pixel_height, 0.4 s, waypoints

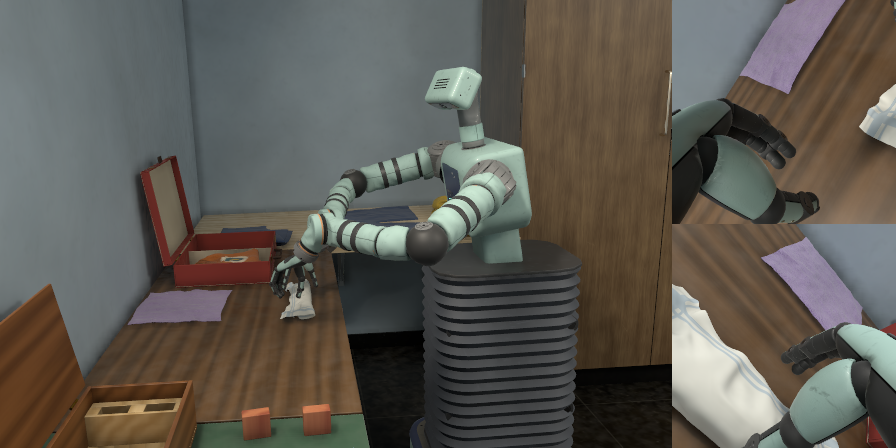R -124 569 1667, 1 100 0, -100 1 -6, 79, tips 13 -6 105, 18 85 106, 3 85 105. L -135 523 1467, 0 100 0, 96 0 -28, 32, tips 13 -17 104, 17 -62 105, 4 -62 105. Base. Camera 625, -1 23 97, 100 3 0

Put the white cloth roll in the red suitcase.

R299294023499500501500t500500500i500500500m500500500 L289292102500500500501t500500500i500500500m500500500 B500500500
